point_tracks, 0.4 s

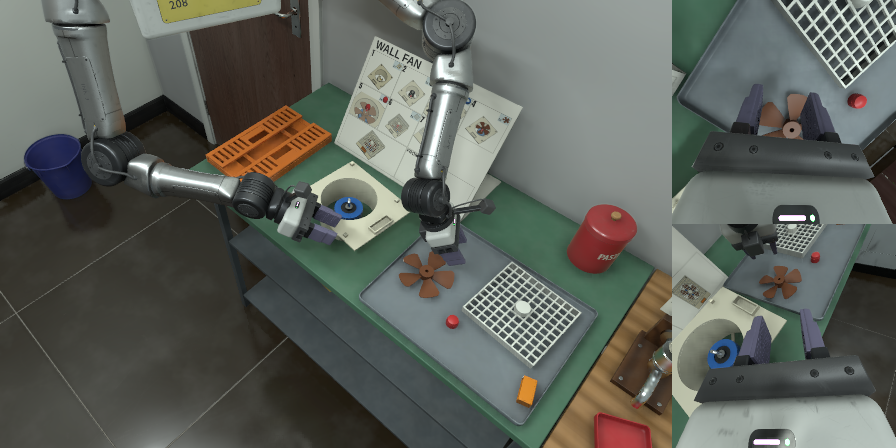R -10 9 1042, 91 39 17, -20 76 -62, 38. L 264 56 1088, 50 63 59, -21 75 -63, 48. Base. Camera 958, 0 -63 -77
0: (277.4, 204.9, 1.022)
1: (333.0, 216.9, 1.061)
2: (327.2, 237.9, 1.024)
10: (434.5, 213.2, 1.017)
11: (454.1, 260.9, 1.067)
12: (456.0, 236.5, 1.110)
base: (0.000, 0.000, 0.000)

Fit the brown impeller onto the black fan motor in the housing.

0: (277.4, 204.9, 1.022)
1: (333.0, 216.8, 1.061)
2: (327.2, 237.9, 1.025)
10: (428.9, 216.6, 1.014)
11: (449.7, 264.2, 1.064)
12: (450.2, 237.5, 1.110)
